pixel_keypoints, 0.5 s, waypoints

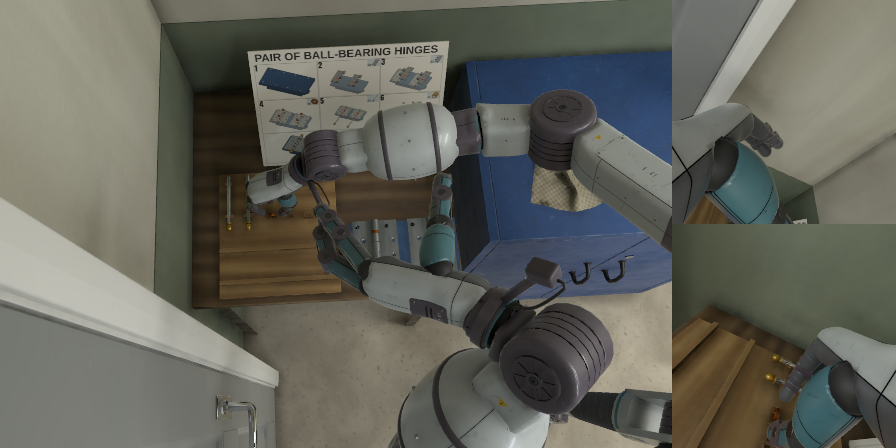R -147 -31 1404, -4 39 92, -100 -3 -3, 14, tips 21 34 153, 23 82 155, 9 54 93. L 55 -24 715, -18 -77 61, 96 -28 -7, 119, tips 21 14 152, 30 -130 154, 6 -130 154. Base. Camera 1385, 0 -29 -96

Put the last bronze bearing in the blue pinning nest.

R433448510444484509427482509t500500500i500501500m500500500 L572597500604443500489493500t500500500m500500500 B500500500
